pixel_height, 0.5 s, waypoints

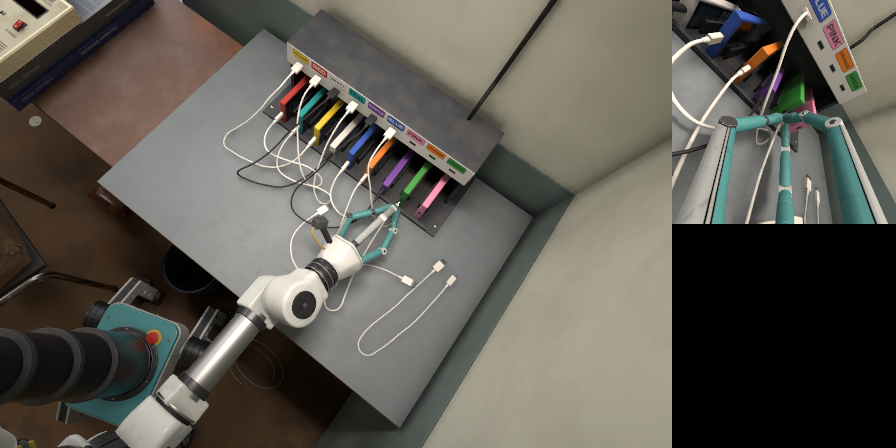R 183 791 290, 68 26 68, 72 -40 -57, 1, tips 0 -8 199, 4 1 198, -6 6 199. Base. Camera 841, 8 95 31, 100 -8 0

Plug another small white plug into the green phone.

R393208049500500501499t500511496i489494495m513490494 B500500500
